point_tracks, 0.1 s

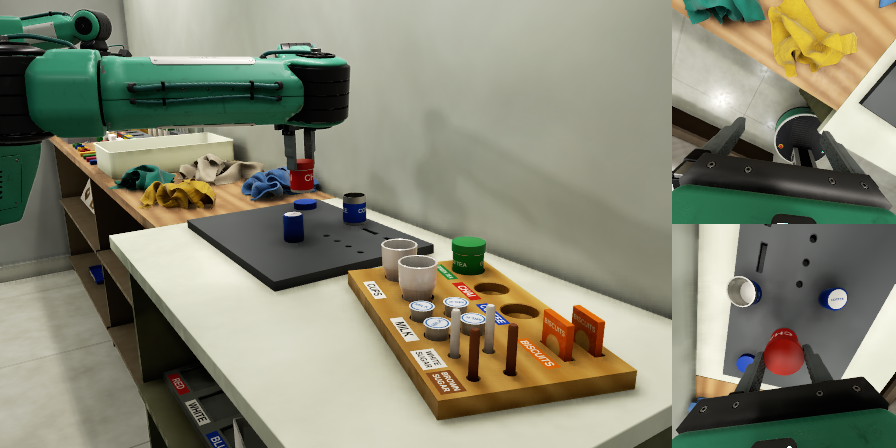R -75 -133 1265, 3 96 28, -54 25 -81, 54. L -561 -258 1427, 2 96 28, 79 15 -60, 110. Base. Camera 378, -2 -96 -28
0: (297.3, 103.8, 1.231)
1: (309.8, 158.0, 1.295)
2: (289.5, 163.8, 1.235)
10: (95.7, 64.7, 1.394)
11: (117.7, 117.4, 1.388)
12: (87.9, 115.0, 1.466)
base: (0.000, 0.000, 0.000)

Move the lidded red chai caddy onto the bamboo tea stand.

0: (312.8, 104.8, 1.189)
1: (323.7, 161.3, 1.248)
2: (306.0, 166.5, 1.196)
10: (95.7, 64.8, 1.394)
11: (117.7, 117.4, 1.388)
12: (87.9, 115.0, 1.466)
